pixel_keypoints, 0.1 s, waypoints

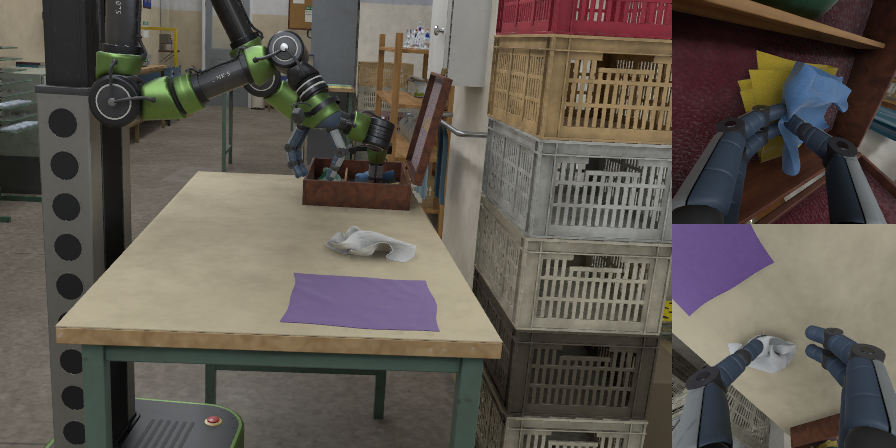R -40 -105 1440, -5 97 24, -91 -15 39, 46, tips 0 -32 146, 12 31 146, -12 31 147. L 116 -135 2150, -1 69 72, 7 -72 69, 0, tips 0 9 145, 12 -6 147, -12 -7 147. Base. Camera 1286, 5 -97 -25

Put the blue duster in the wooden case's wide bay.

R482329500496423499463417501t500500500i500500500m500500500 L540388495538427498538435499t500488495i500510495m500511495 B500500500
